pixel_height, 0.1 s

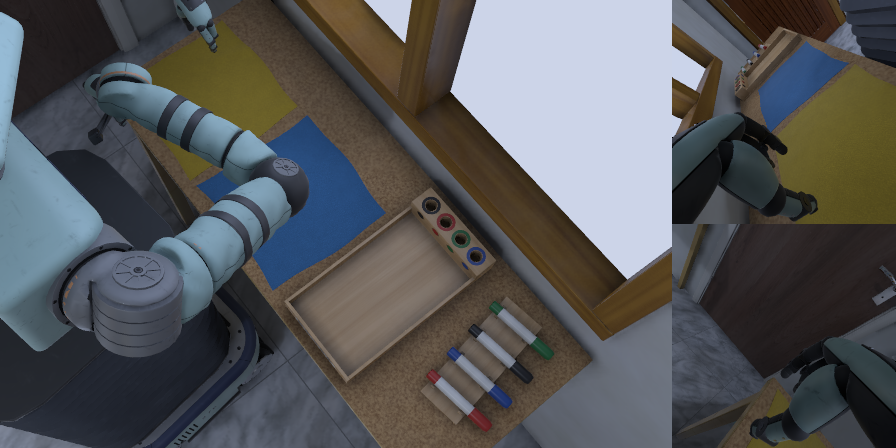R -400 1240 649, 0 100 0, -69 0 72, 34, tips 13 7 105, 13 71 105, 5 37 63. L -246 1242 798, 0 100 -1, -70 0 72, 34, tips 13 -8 105, 13 -71 106, 5 -37 62. Base. Camera 1352, 0 94 33, 100 0 0

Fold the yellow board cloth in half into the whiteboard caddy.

R108109113500500500499t500500500i500500500m500500500 L200036111500500500501t500500500i500500500m500500500 B530499454
